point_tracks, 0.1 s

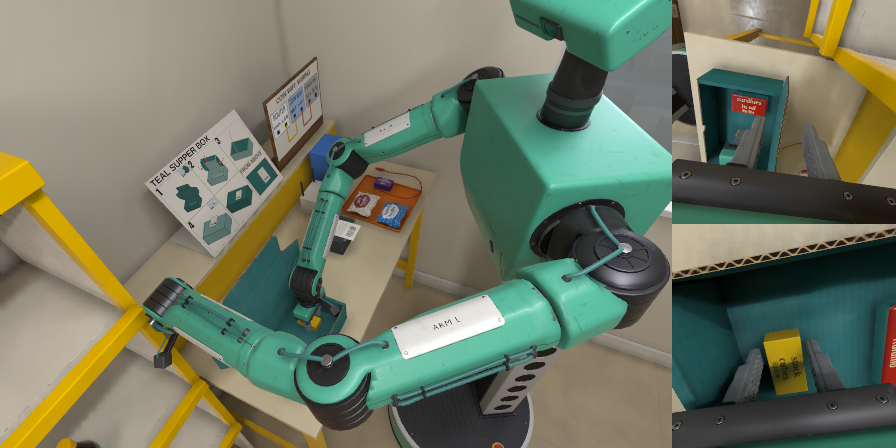R -72 298 1172, 5 69 72, -43 67 -61, 47. L -285 267 870, 12 59 80, -90 -28 34, 40. Base. Camera 1931, -6 -68 -73
0: (307.9, 297.8, 1.085)
1: (316.9, 310.2, 1.192)
2: (306.7, 328.0, 1.151)
10: (189.2, 319.1, 0.773)
11: (201.3, 334.2, 0.880)
12: (221.7, 344.2, 0.859)
base: (0.000, 0.000, 0.000)

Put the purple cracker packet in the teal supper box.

0: (307.3, 295.0, 1.074)
1: (316.4, 307.8, 1.182)
2: (306.1, 325.7, 1.141)
10: (189.3, 319.0, 0.773)
11: (201.4, 334.2, 0.879)
12: (221.8, 344.1, 0.859)
